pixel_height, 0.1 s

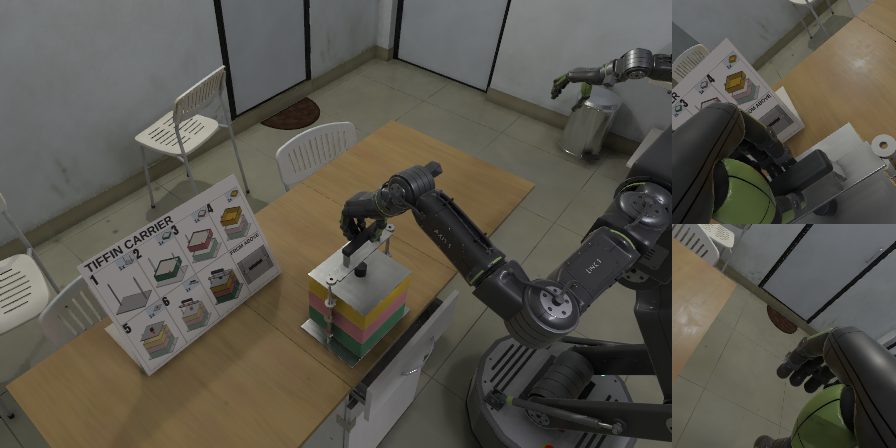R 712 791 1372, -14 98 16, -69 -21 69, 55, tips 15 12 124, 21 81 126, 4 82 125, -13 82 121, -28 84 110. L 76 760 763, 1 100 0, 73 0 -68, 15, tips 15 -29 124, 21 -59 126, 4 -60 125, -13 -59 122, -28 -55 109. Base. Camera 1058, 1 69 72, 100 -1 0

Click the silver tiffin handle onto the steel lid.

R564100268500500500501t500500500i500500500m500499500r500500500l500500500 L365233297500500500485t499483495i500510497m500504498r501504498l500499500 B500500500
